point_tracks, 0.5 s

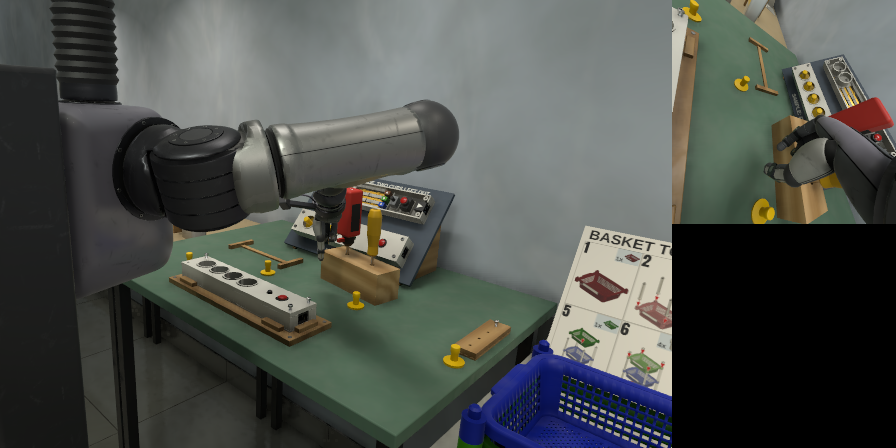R -32 60 1038, -5 97 24, 2 -24 97, 12, tips 12 22 105, 13 57 106, 5 37 62, -9 34 55. Base. Camera 433, 5 -96 -26
0: (322.7, 195.8, 1.009)
1: (319.8, 253.7, 1.022)
2: (320.4, 249.3, 1.053)
3: (0.012, 0.022, 0.105)
4: (0.013, 0.057, 0.106)
5: (0.005, 0.037, 0.062)
6: (-0.009, 0.034, 0.055)
base: (0.000, 0.000, 0.000)

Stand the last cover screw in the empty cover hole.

0: (390.7, 203.8, 0.966)
1: (384.4, 263.9, 0.980)
2: (387.8, 259.2, 1.010)
5: (0.005, 0.037, 0.061)
